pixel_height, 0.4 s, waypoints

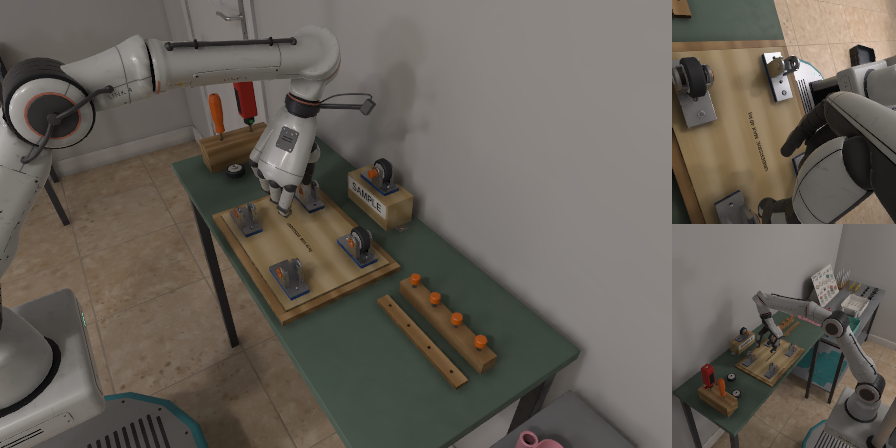R -101 561 808, -6 90 44, -45 37 -81, 40, tips 22 24 176, 22 109 178, 9 62 105, -14 57 94, -30 55 84. Base. Camera 665, -2 62 78, 100 3 0

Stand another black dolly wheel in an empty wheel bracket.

R265169089505521540501t500501500i500499500m500500500r500500500l500500500 B500500500
